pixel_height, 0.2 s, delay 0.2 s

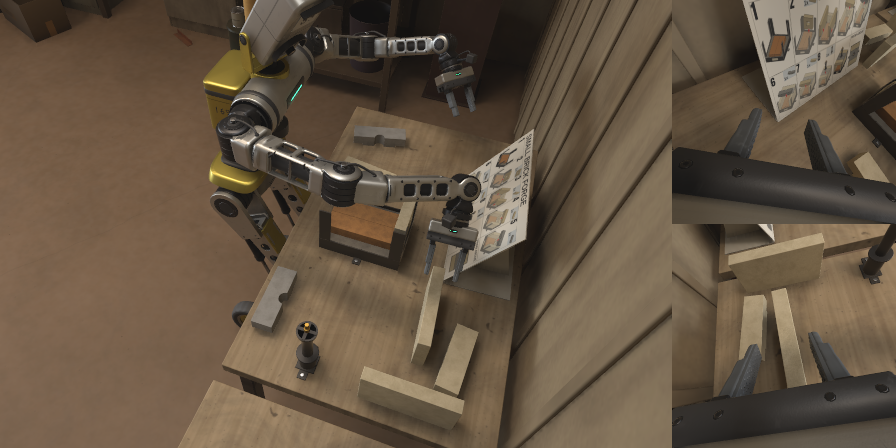R 284 990 658, -20 73 -65, -96 0 29, 58. L 427 964 1243, 33 65 -69, -90 0 -43, 52. Base. Camera 1193, 3 78 63, 100 -3 0

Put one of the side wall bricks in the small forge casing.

R439278187500500500500 L463109229 B500500500
